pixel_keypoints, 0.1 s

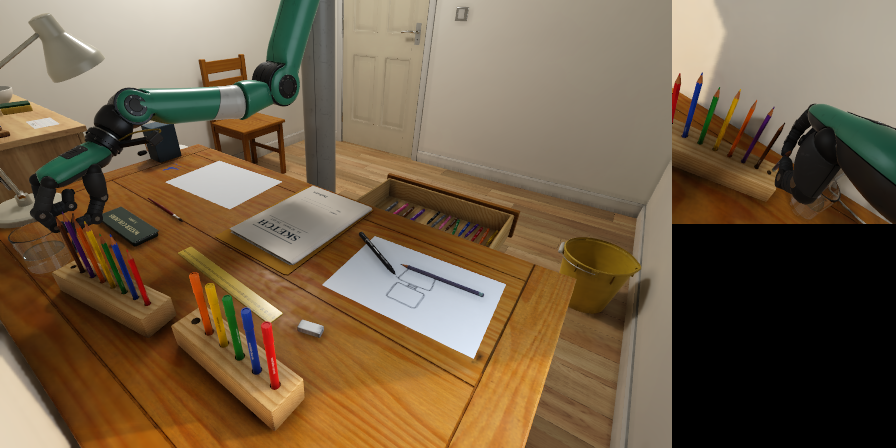R -492 13 659, -12 97 23, -50 14 -85, 0, tips 25 46 132, 28 68 135, 9 56 78. Camera 580, 0 -85 -53

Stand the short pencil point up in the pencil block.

R230417498242513500229515500t501507497i501492496m500500500
